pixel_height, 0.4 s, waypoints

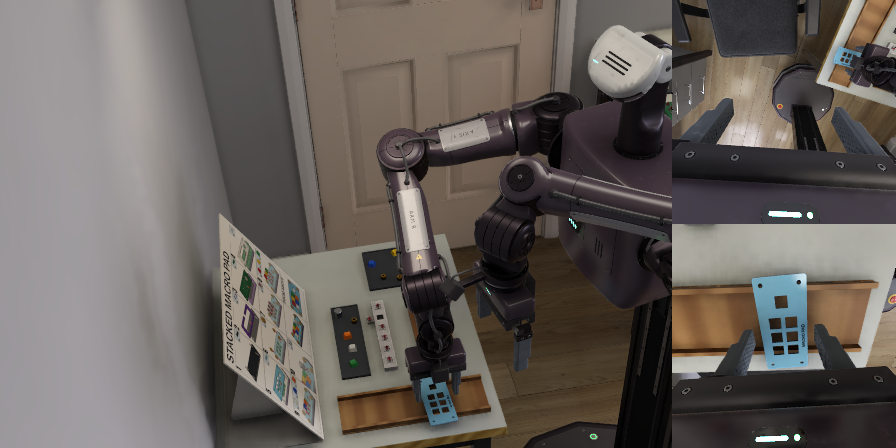R 63 1490 1216, 0 100 0, 98 0 17, 66. L 155 1090 990, 0 100 0, -33 0 94, 110. Base. Camera 1532, -6 65 76, 100 9 0

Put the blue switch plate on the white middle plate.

R436395026 L501335442500500500500 B500500500
